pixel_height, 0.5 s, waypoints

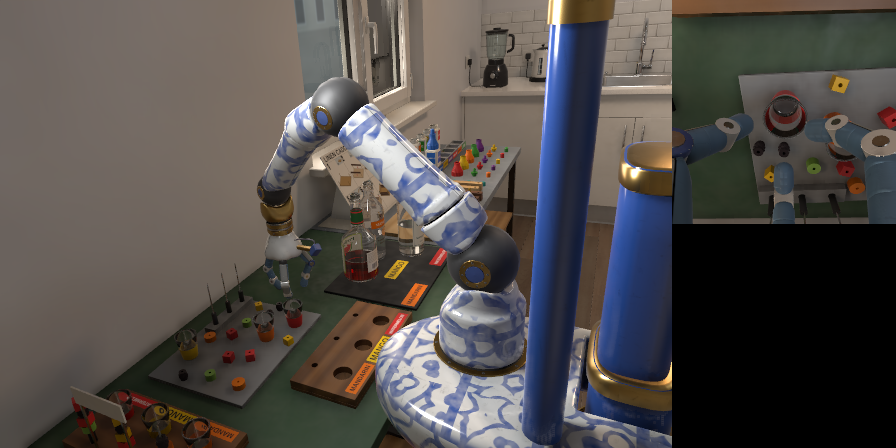R -168 591 1025, 0 100 0, -86 0 -51, 46, tips 0 -37 145, 25 14 144, -25 14 144. Base. Camera 707, -4 39 92, 100 9 0

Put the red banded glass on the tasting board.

R291306062500500500515t500498502i509506503m491506503 B500500500
